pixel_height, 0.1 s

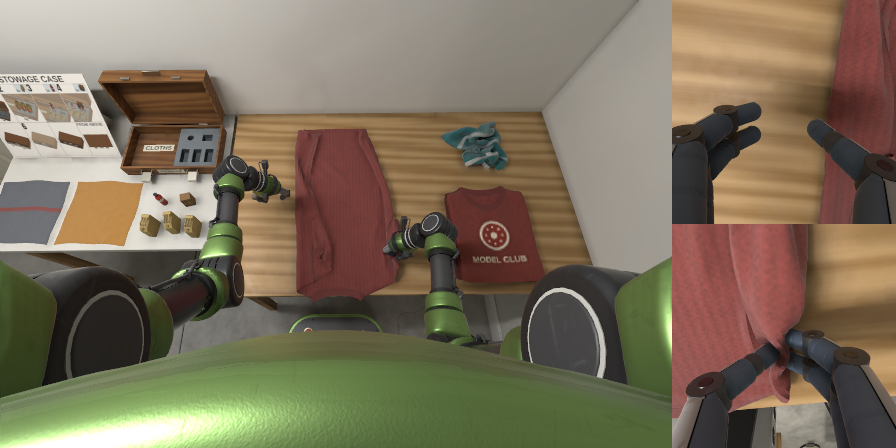R 202 969 283, 2 100 0, 100 -2 0, 0, tips 0 -11 145, 12 6 147, -12 5 147. L -214 933 474, 0 98 18, 100 0 0, 40, tips 0 29 145, 12 -28 146, -12 -28 146. Base. Head 0 68. Camera 1021, 0 93 37, 100 0 0

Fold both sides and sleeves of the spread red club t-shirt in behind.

R392251065500500496499t500528484i500475486m500478487 L272196088500500500501t500500500i500500500m500500500 B500500500 E500499
